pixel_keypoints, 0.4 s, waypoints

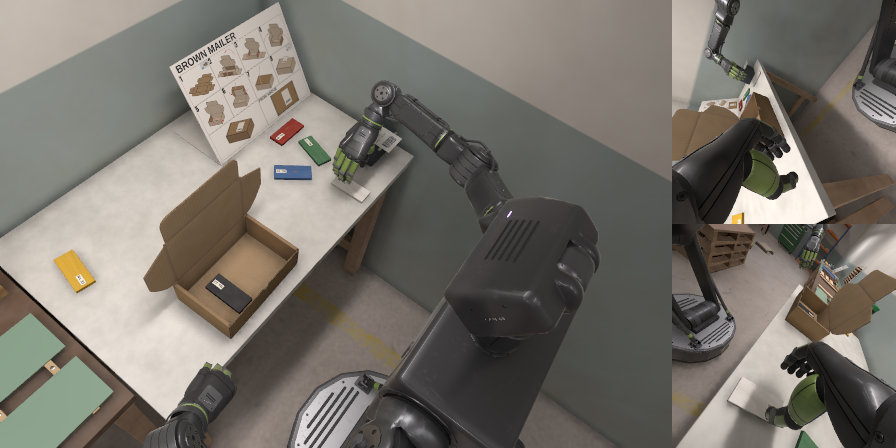R 53 -146 1296, -14 56 81, -57 62 -53, 60, tips 15 9 124, 21 84 125, 4 84 125, -13 85 121, -28 87 109. L -245 339 914, -39 33 86, -59 63 -51, 30, tips 15 -24 124, 21 -69 125, 4 -69 126, -13 -70 122, -28 -72 109. Base. Camera 1883, 13 -54 -83

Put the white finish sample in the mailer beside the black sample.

R527380519526414516512435520t500500500i500500500m500500500l500500500 L385756500366771502382744498t500501500i500500500m500500500r500500499l500501500
